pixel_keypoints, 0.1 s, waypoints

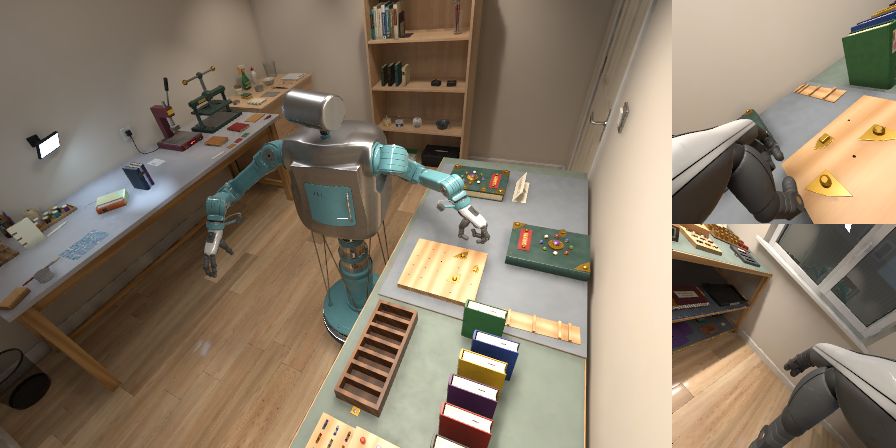R -433 149 1325, 15 76 63, -37 64 -68, 96, tips 15 -12 123, 21 106 124, 4 106 125. L 499 67 1274, 5 88 47, -79 -25 55, 15, tips 17 -26 106, 17 -68 108, 7 -44 74. Base. Camera 1014, -15 -76 -63

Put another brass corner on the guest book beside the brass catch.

R374523500 L637493507623532510634540501t500501500i500499500m500500500 B500500500
